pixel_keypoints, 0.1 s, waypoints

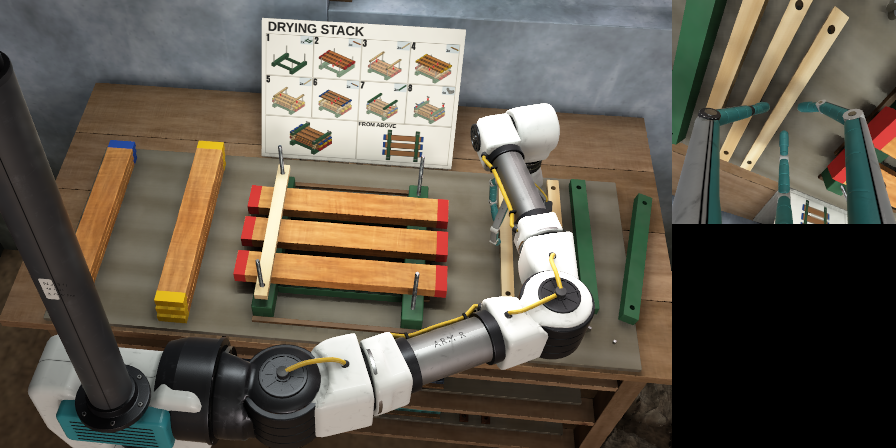R 337 11 1541, 2 59 81, -100 -7 7, 50, tips 0 -32 200, 27 15 200, -27 16 200. Base. Camera 1302, -1 -59 -81

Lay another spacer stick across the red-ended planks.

R677451500683507500650505500t500500500i500500500m500500500 B500500500
